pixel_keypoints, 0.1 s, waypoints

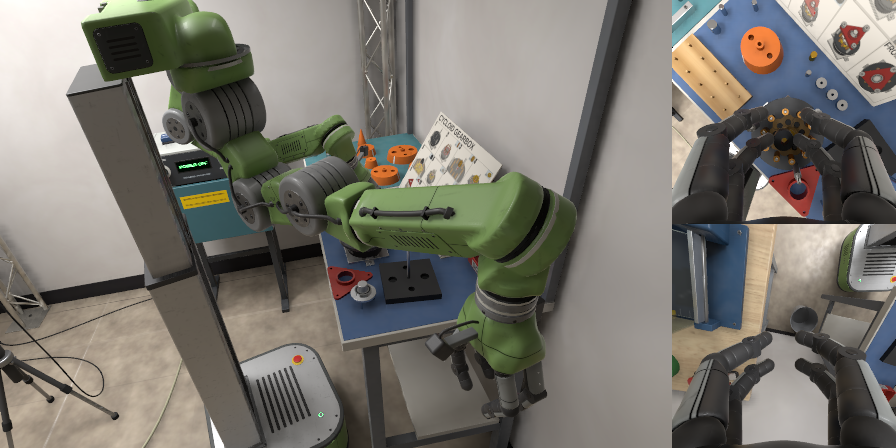R 192 207 519, 10 82 56, -38 -48 79, 25, tips 18 -20 146, 18 21 146, -18 21 146, -18 -20 147. L 77 -65 1172, 32 58 75, 80 25 -54, 35, tips 18 26 147, 18 -25 147, -18 -19 149, -18 19 149. Base. Camera 759, -11 -82 -56

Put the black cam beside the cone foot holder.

R663646501664766500640723500t500500500i500500500m500500500r500500500 L509406543526450546512446538t500500500i500500500m500506498r500493498 B500500500
